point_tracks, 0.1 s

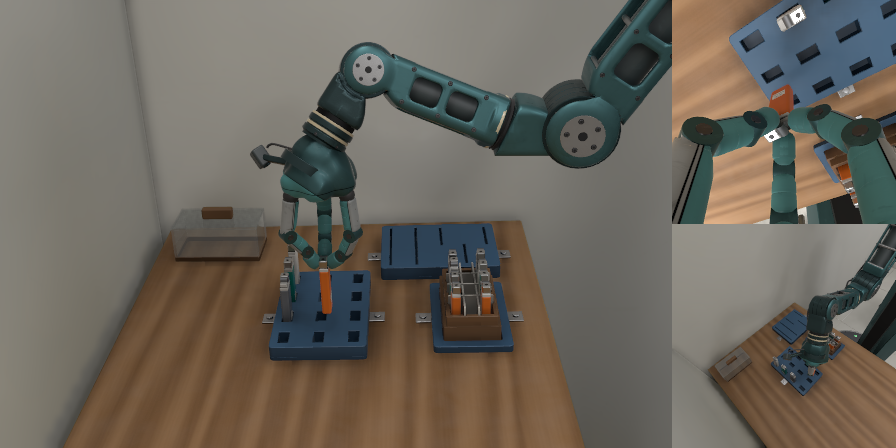R -16 40 1171, 5 90 43, 89 -23 39, 9, tips 0 -13 152, 11 6 152, -11 7 152. Base. Camera 686, -6 -90 -44
0: (317.8, 167.5, 1.120)
1: (312.5, 256.7, 1.166)
2: (333.0, 251.1, 1.177)
3: (0.000, -0.013, 0.152)
4: (0.011, 0.006, 0.152)
5: (-0.011, 0.007, 0.152)
base: (0.000, 0.000, 0.000)

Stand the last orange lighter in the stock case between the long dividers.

0: (358.6, 153.3, 1.116)
1: (355.8, 242.8, 1.162)
2: (369.5, 239.0, 1.170)
3: (0.000, 0.002, 0.144)
4: (-0.007, -0.005, 0.140)
5: (0.008, -0.005, 0.139)
